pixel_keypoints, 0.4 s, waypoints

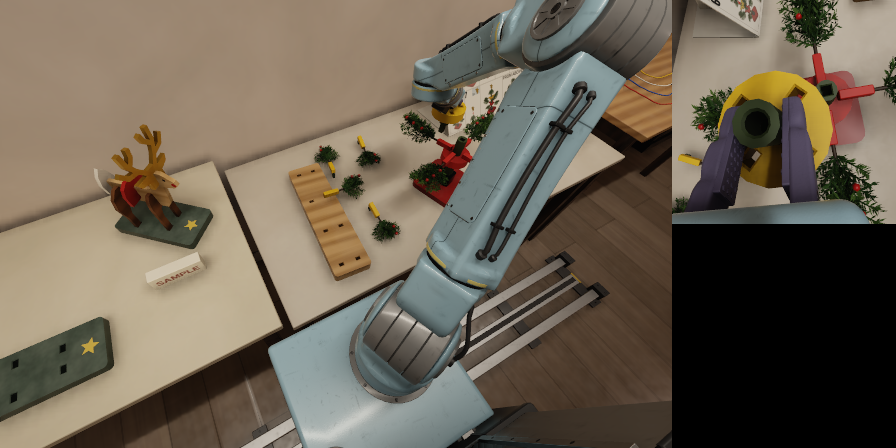R 307 -314 782, 56 -11 82, 70 60 -40, 25. Base. Camera 808, 0 -55 -83

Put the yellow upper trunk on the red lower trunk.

R623303507631318499637322512 B500500500
